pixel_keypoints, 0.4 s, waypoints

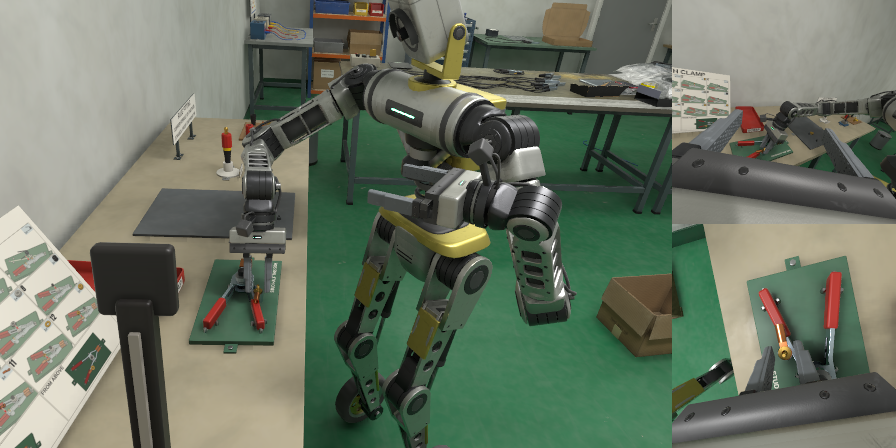R -163 129 1004, -3 99 13, -100 -2 -7, 28. L 91 -63 751, -85 -24 48, 53 -40 74, 110. Base. Camera 648, 6 -87 -48

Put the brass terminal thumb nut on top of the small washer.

R422466488433553490410551490 L631463500 B500500500
